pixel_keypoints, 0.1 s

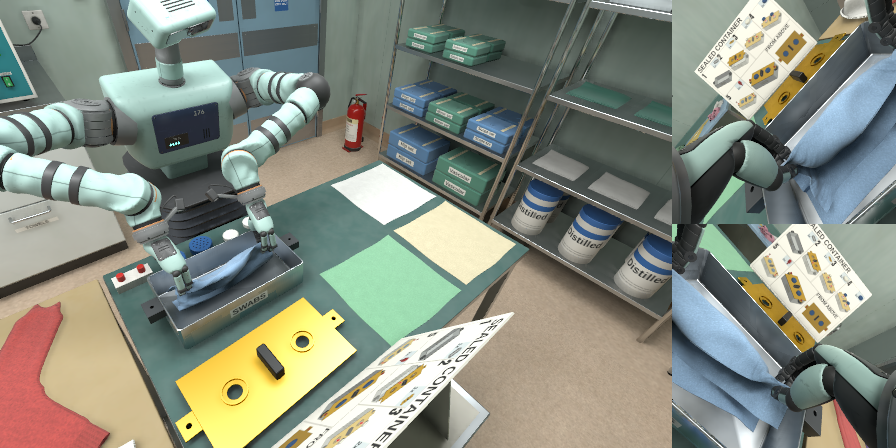R -324 128 748, -6 76 65, 65 52 -55, 0, tips 13 37 103, 18 50 104, 4 49 105. L -175 56 852, -6 76 64, -65 -52 55, 0, tips 13 -34 103, 18 -45 105, 3 -45 103. Base. Camera 1517, 6 -76 -65

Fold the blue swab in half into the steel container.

R331522494t501509496i500493498m500496498 L422470496t501490496i499509497m500502499 B500500500
